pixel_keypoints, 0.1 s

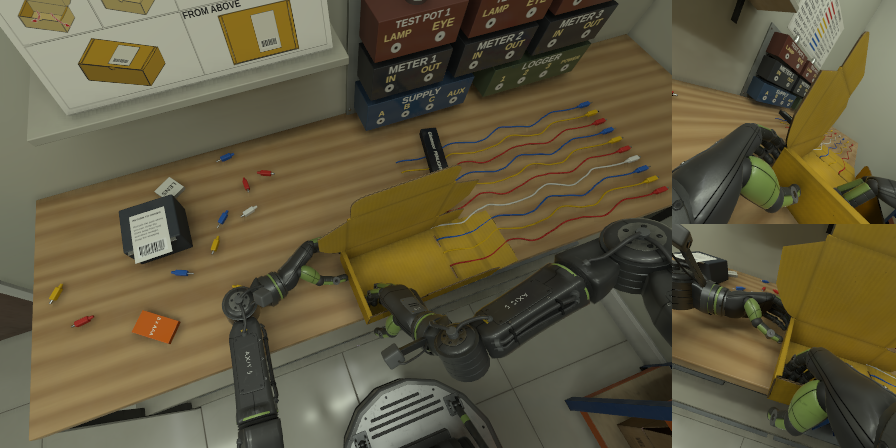R 80 190 700, -34 47 81, -25 -88 40, 42, tips 16 18 124, 21 75 126, 4 75 125, -12 75 121, -28 78 110. L 15 83 725, 95 14 29, -6 97 -25, 46, tips 15 -17 124, 21 -80 125, 4 -76 125, -12 -77 122, -28 -78 110. Base. Camera 1539, -1 -43 -90

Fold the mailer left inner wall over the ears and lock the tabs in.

R566612514541660511533620509t500500500i502494500m500500500r496511502 L451548501505579501507537499t500500500i500507499m500500500r500500500l500500500
